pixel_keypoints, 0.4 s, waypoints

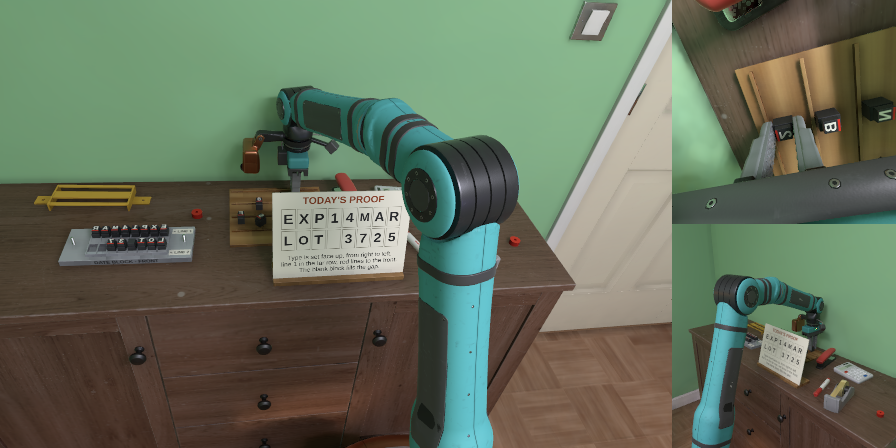R -104 -91 1201, -10 76 64, 15 65 -74, 21. Camera 745, 9 -76 -64

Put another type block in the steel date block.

R460371487457431482459438494
